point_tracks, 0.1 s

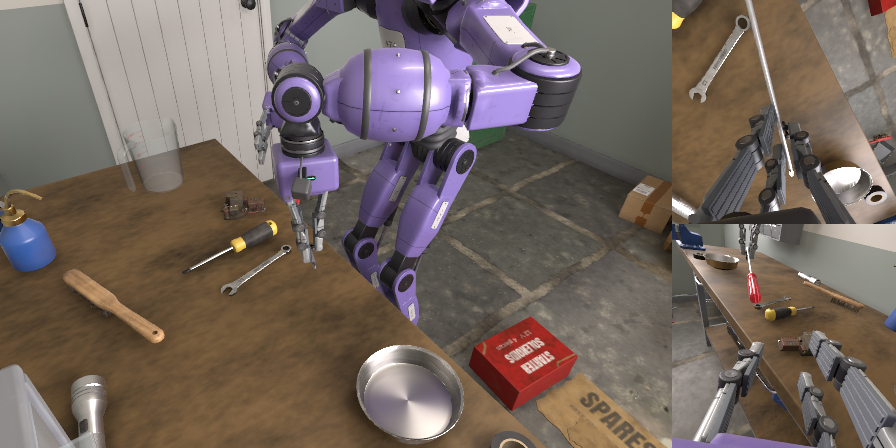R -153 -182 1112, -11 83 -54, -99 -7 8, 50. L -43 26 764, 3 84 55, 97 -15 17, 12. Camera 612, 0 -80 -60
0: (280.6, 113.6, 1.177)
1: (286.3, 149.1, 1.109)
2: (258.1, 147.4, 1.115)
10: (304.3, 174.8, 0.698)
11: (318.4, 237.3, 0.767)
12: (299.6, 240.2, 0.761)

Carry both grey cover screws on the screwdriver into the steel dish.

0: (280.6, 113.6, 1.177)
1: (286.4, 149.1, 1.109)
2: (258.1, 147.4, 1.115)
10: (321.7, 188.4, 0.668)
11: (332.1, 254.1, 0.733)
12: (319.7, 256.4, 0.729)
